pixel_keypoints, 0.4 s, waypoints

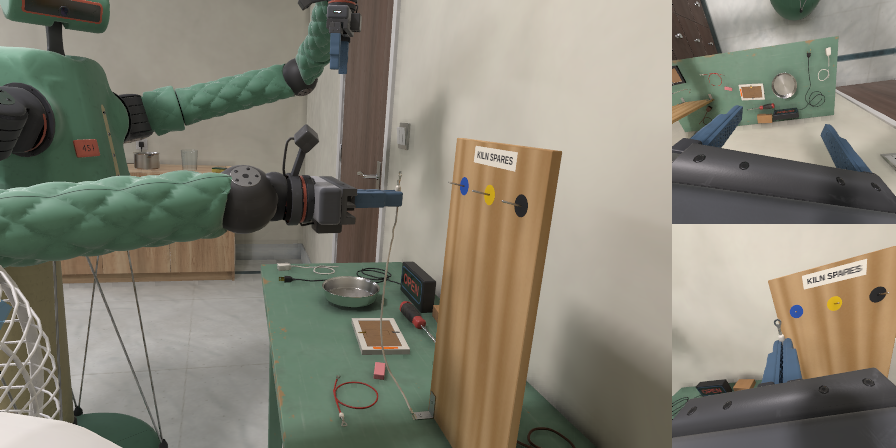R 79 -37 665, 95 -2 30, 30 23 -93, 1. L 7 -364 1084, -5 97 23, 16 -22 96, 110. Camera 477, 5 -97 -23

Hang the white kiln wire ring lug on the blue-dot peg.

R496463483575461481581464486 L505181500506268500497260500
